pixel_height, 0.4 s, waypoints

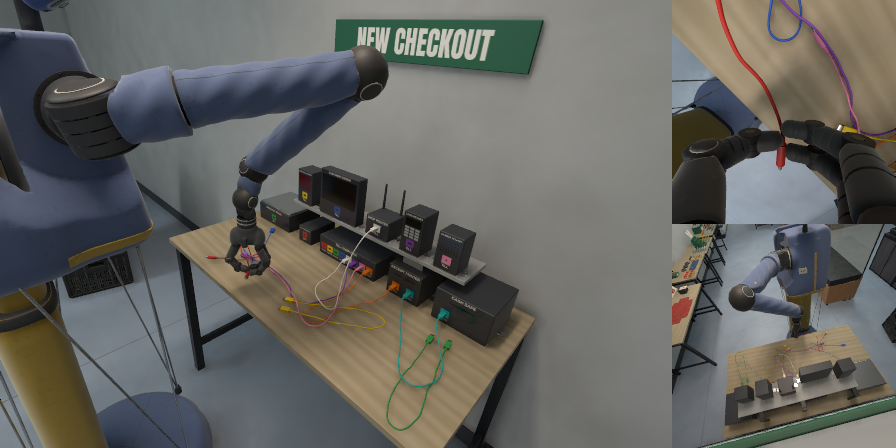R -247 690 988, 0 100 0, 100 0 0, 0, tips 0 -13 158, 15 6 160, -15 12 160. Base. Camera 787, 3 45 89, 100 -6 0

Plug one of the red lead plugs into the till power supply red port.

R259287030500463499500t500503498i500498499m500498499 B500500500
